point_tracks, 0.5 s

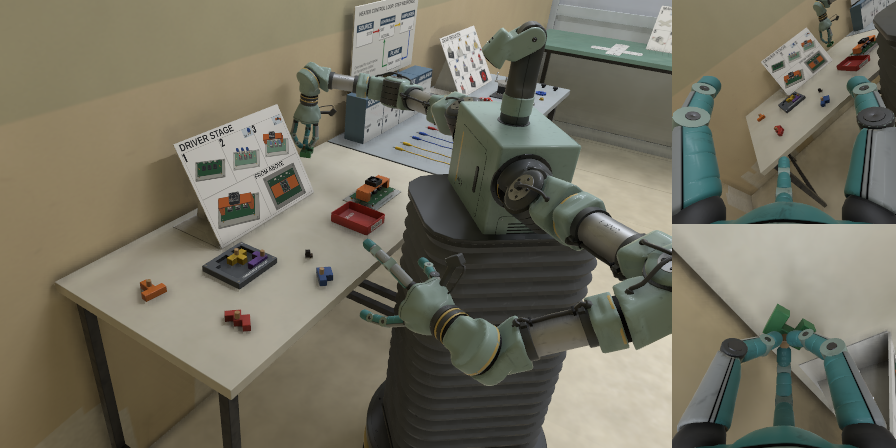R -108 -274 1930, -12 83 55, -16 53 -83, 7, tips 0 -11 146, 10 6 146, -11 6 146. L 91 91 991, -52 -40 76, 86 -22 47, 142, tips 0 82 147, 71 -41 147, -71 -41 147. Base. Camera 849, 4 -86 -51
0: (306.8, 110.4, 1.864)
1: (304.4, 141.6, 1.941)
2: (302.7, 144.8, 1.918)
3: (0.000, -0.011, 0.146)
4: (0.010, 0.006, 0.146)
5: (-0.011, 0.006, 0.146)
10: (430.5, 309.5, 0.900)
11: (422.6, 262.8, 1.029)
12: (347.7, 287.2, 0.954)
13: (0.000, 0.082, 0.147)
14: (0.071, -0.041, 0.147)
15: (-0.071, -0.041, 0.147)
base: (0.000, 0.000, 0.000)

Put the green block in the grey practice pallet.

0: (331.5, 115.2, 1.805)
1: (326.8, 147.8, 1.877)
2: (329.6, 150.3, 1.863)
3: (0.000, -0.005, 0.144)
4: (0.004, 0.001, 0.142)
5: (-0.003, 0.002, 0.142)
10: (430.9, 309.4, 0.900)
11: (422.9, 262.7, 1.029)
12: (348.1, 287.0, 0.954)
